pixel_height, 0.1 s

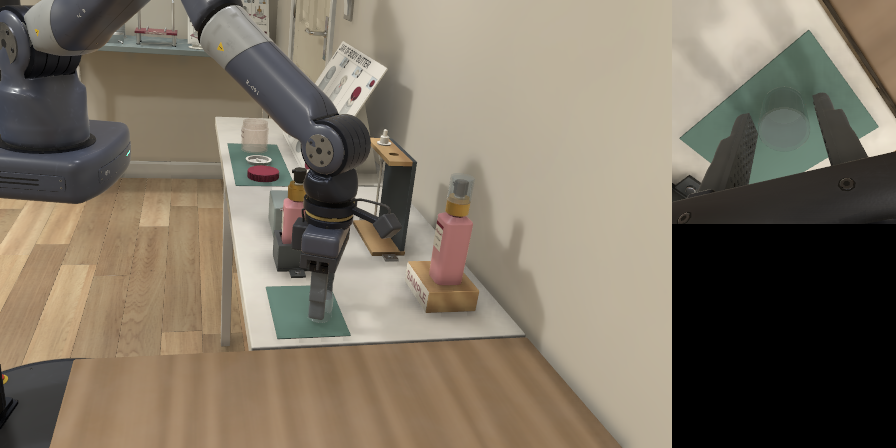R 18 435 757, 0 100 0, -18 0 -98, 46. Base. Camera 464, 3 39 92, 100 -9 0

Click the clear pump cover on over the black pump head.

R320301026499500500460 B500500500
